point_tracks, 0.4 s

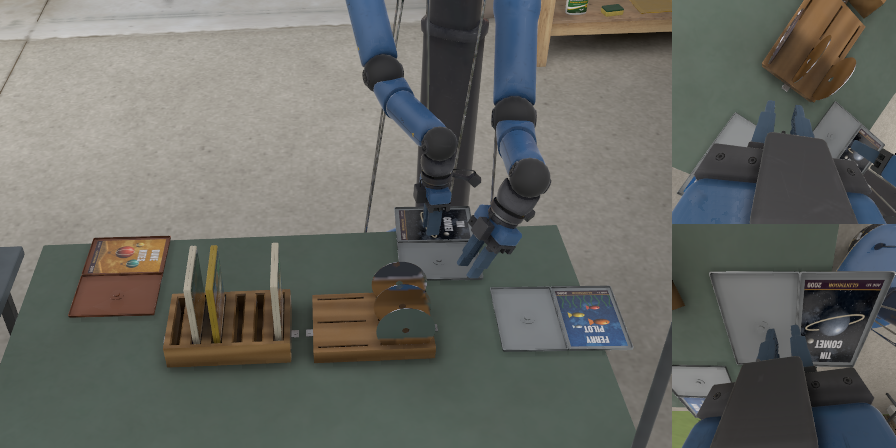R 222 5 1958, -2 81 59, -18 -59 79, 21. L 269 85 1683, -43 77 47, -45 -63 63, 26. Base. Camera 1303, -2 -78 -63
0: (434.7, 182.2, 1.887)
1: (432.5, 230.2, 1.942)
2: (427.9, 220.0, 1.975)
10: (500.3, 219.0, 1.627)
11: (462.7, 257.6, 1.698)
12: (475.4, 272.9, 1.669)
base: (0.000, 0.000, 0.000)

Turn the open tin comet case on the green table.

0: (438.8, 188.6, 1.916)
1: (436.6, 234.6, 1.976)
2: (435.1, 223.7, 2.008)
